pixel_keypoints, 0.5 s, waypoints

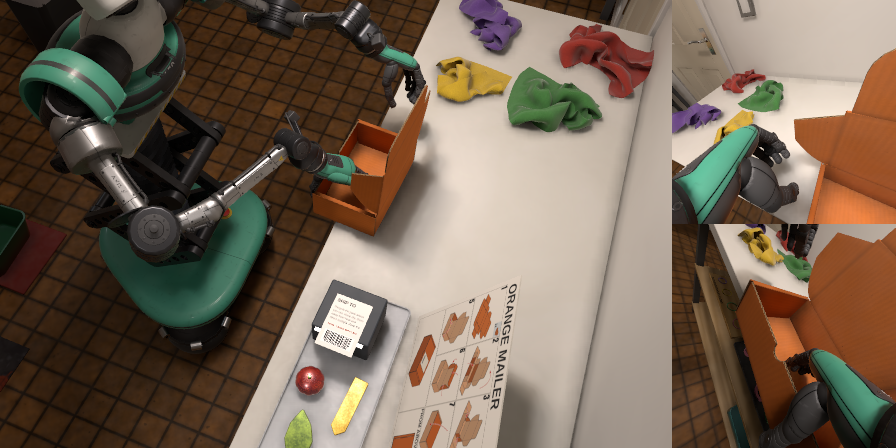R 4 -80 1536, -2 58 81, 97 -18 16, 96, tips 16 -9 123, 21 106 124, 4 106 125, -12 107 122, -28 104 102. L 155 -284 1524, 9 86 51, -95 23 -22, 36, tips 14 -21 124, 21 -72 126, 4 -72 125, -12 -73 122, -27 -75 110. Base. Camera 2073, 0 -54 -84

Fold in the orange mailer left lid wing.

R503403509476458507520450509t500501500i500500500m501487502r500499500l500500500 L582205490570288489591287479t500500500i500500500m500500500r500500500l500500500 B500500500
